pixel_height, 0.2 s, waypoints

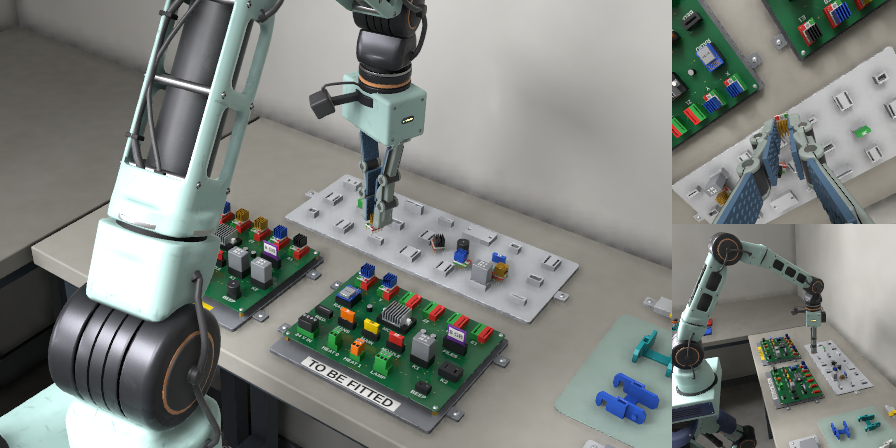R 71 668 1043, 0 100 1, -58 -1 82, 12. Base. Camera 749, 1 55 83, 100 -3 0

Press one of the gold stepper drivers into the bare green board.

R393229080499487500495 B500500500
